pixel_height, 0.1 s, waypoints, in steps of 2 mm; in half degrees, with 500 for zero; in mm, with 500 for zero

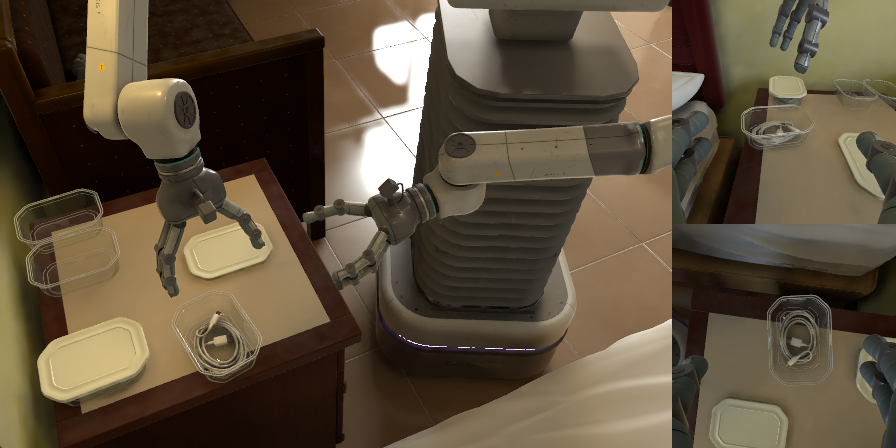R -173 675 554, 18 95 -24, -82 1 -57, 124, tips 0 -71 146, 12 70 146, -12 70 146. L -10 710 614, -91 23 -36, -37 -1 93, 118, tips 0 68 146, 12 -67 146, -12 -67 146. Camera 1424, 0 73 68, 100 -1 0

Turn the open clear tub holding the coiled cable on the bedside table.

R216273360498500500499t500500499i500500500m500500500 L326257342499501500500t500500500i500500500m500500500
